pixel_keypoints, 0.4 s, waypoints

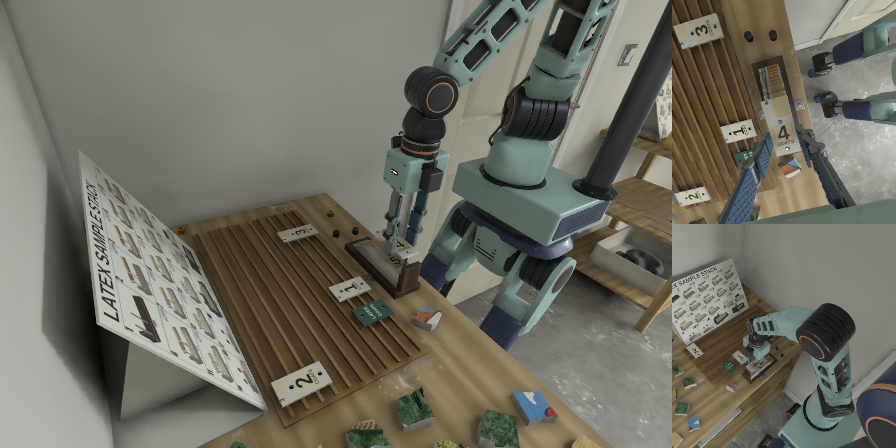R 129 28 745, -7 83 55, 85 -24 47, 41. Base. Camera 533, 7 -83 -55

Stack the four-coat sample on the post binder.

R572460524551544525572533519 B500500500
